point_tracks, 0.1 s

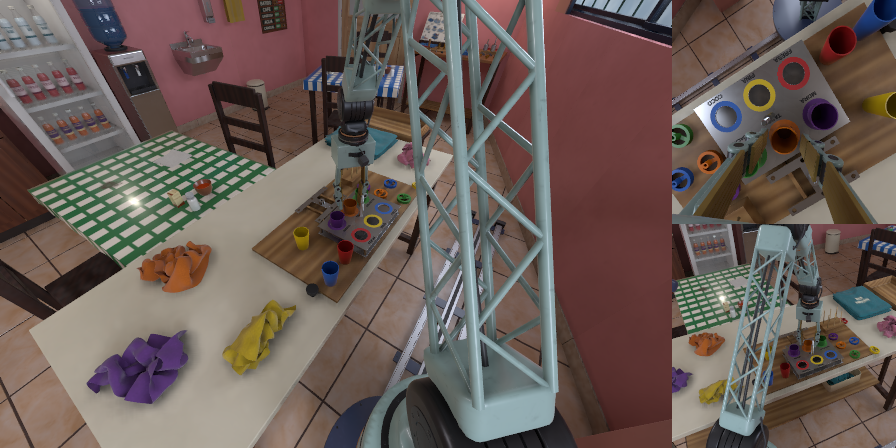R 52 -87 942, 0 71 70, -96 19 -19, 64. Base. Head -22 44. Camera 700, 0 -71 -70
0: (350.6, 171.1, 0.858)
1: (360.1, 197.2, 0.950)
2: (338.2, 201.1, 0.934)
base: (0.000, 0.000, 0.000)
head: (-0.386, 0.777)

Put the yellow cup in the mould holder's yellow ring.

0: (348.6, 162.5, 0.831)
1: (358.6, 190.2, 0.923)
2: (336.1, 194.2, 0.907)
head: (-0.384, 0.777)
